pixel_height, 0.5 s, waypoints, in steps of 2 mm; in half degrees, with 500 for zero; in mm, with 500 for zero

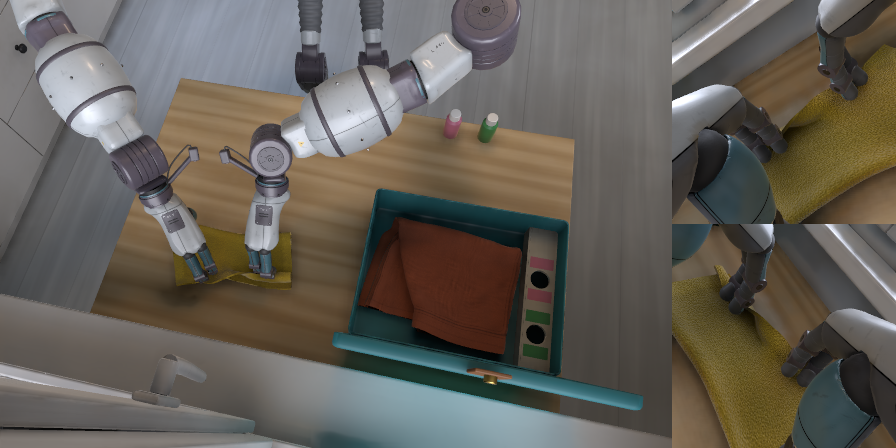R -343 1087 383, -1 100 0, 41 0 -91, 88, tips 21 4 153, 29 112 154, 6 112 154. L -193 1086 389, 0 100 0, 12 0 99, 88, tips 21 -4 154, 30 -112 155, 6 -112 154. Camera 1873, -4 93 37, 100 4 0

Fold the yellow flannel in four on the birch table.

R200248393500500500502t499499500i500501501m500501500 L274253397500500500499t500499500i500500499m500501500
